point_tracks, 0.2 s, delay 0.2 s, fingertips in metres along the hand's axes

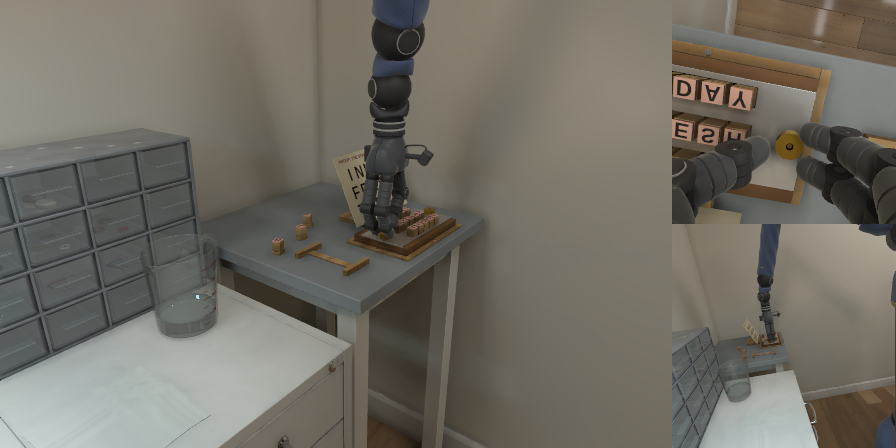R 103 -2 983, 2 93 37, -53 32 -79, 21, tips 0 -22 176, 15 22 178, -15 21 178. Base. Camera 409, -1 -93 -36
0: (387.5, 163.7, 0.939)
1: (390.9, 218.7, 0.999)
2: (381.7, 225.4, 0.967)
3 thumb: (0.000, -0.022, 0.176)
4 index: (0.015, 0.022, 0.178)
5 middle: (-0.015, 0.021, 0.178)
base: (0.000, 0.000, 0.000)

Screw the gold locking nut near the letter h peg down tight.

0: (387.0, 168.9, 0.942)
1: (387.4, 223.0, 1.005)
2: (384.4, 230.5, 0.968)
